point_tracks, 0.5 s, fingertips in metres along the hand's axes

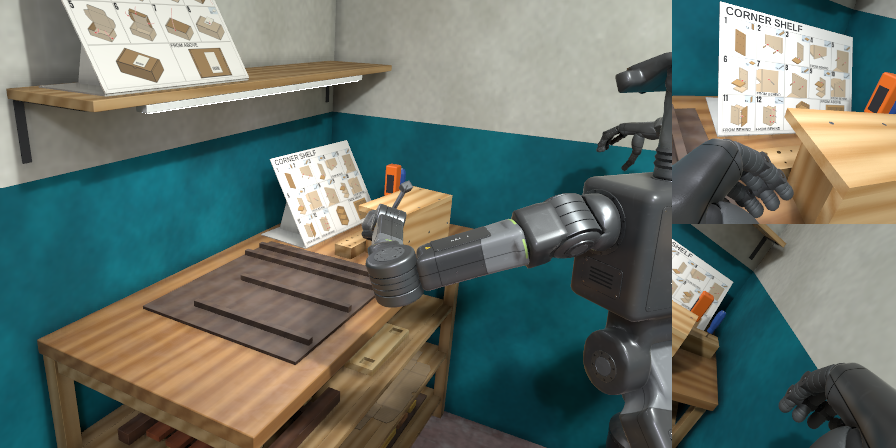R 770 -187 1602, -28 73 62, -52 -66 54, 70, tips 15 4 124, 21 89 125, 4 89 125, -12 90 122, -28 92 108. L 150 19 1588, 49 37 79, 73 32 -60, 43, tips 15 -18 124, 21 -76 125, 4 -76 125, -12 -77 122, -27 -79 109. Base. Camera 689, 3 -94 -34
0: (638.8, 119.3, 1.527)
1: (625.3, 165.6, 1.577)
2: (600.1, 146.3, 1.626)
3 thumb: (0.015, 0.004, 0.124)
4 index: (0.021, 0.089, 0.125)
5 middle: (0.004, 0.089, 0.125)
6 ring: (-0.012, 0.090, 0.122)
7 little: (-0.028, 0.092, 0.108)
10: (370.5, 213.2, 1.494)
11: (398.8, 233.7, 1.569)
12: (380.7, 226.2, 1.607)
13 thumb: (0.015, -0.018, 0.124)
14 index: (0.021, -0.076, 0.125)
15 middle: (0.004, -0.076, 0.125)
16 ring: (-0.012, -0.077, 0.122)
17 little: (-0.027, -0.079, 0.109)
base: (0.000, 0.000, 0.000)

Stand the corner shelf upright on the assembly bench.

0: (638.9, 119.2, 1.527)
1: (625.3, 165.5, 1.577)
2: (600.1, 146.2, 1.626)
3 thumb: (0.015, 0.005, 0.124)
10: (364.4, 223.8, 1.497)
11: (394.1, 240.2, 1.575)
12: (375.1, 234.6, 1.612)
17 little: (-0.027, -0.080, 0.109)
